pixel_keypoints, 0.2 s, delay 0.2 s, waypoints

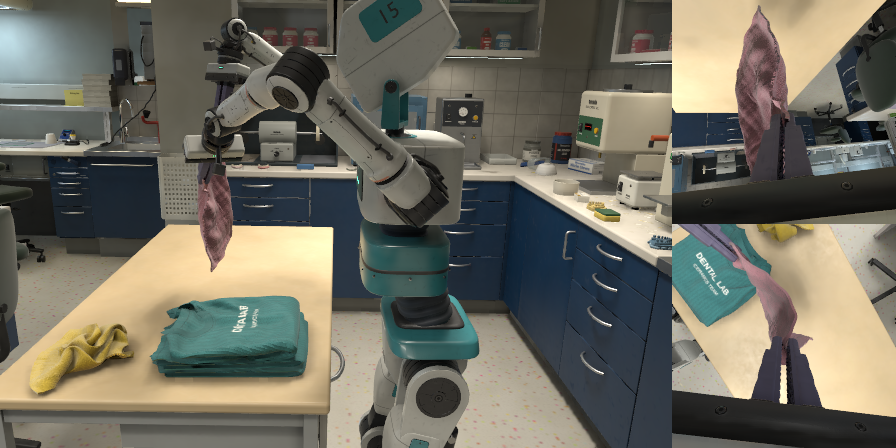R -321 -271 1521, -17 98 7, -77 -18 61, 7. L -328 -114 1374, -36 40 84, -90 8 -43, 3. Base. Camera 1442, 2 -96 -26

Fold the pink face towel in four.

R390288499386354500382352496 L373385482364427484370427481
